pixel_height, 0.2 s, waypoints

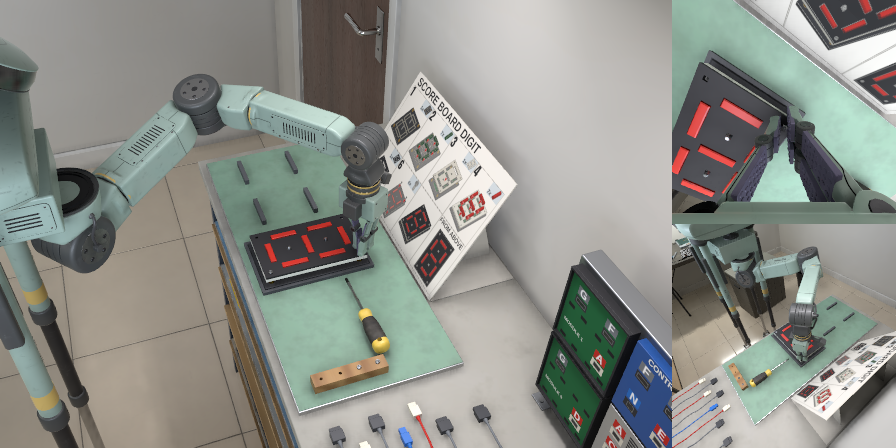R 55 1048 1099, 0 100 1, 80 0 -59, 8. Base. Camera 1115, 0 67 74, 100 0 0

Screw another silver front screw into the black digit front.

R362242066500560500492 B500500500
